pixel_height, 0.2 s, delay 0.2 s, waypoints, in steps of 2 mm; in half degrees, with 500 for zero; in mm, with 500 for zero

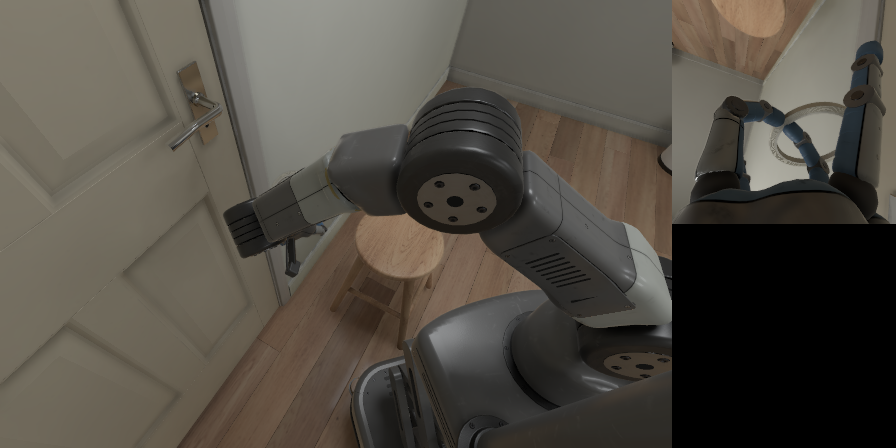R -38 525 423, 26 69 68, -72 -33 61, 3, tips 0 -8 110, 84 0 118, 0 8 111, -85 0 118. Camera 1382, 2 80 60, 100 -2 0

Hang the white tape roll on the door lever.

R266206454522479482497t500507495i500500501m500488491r500500500
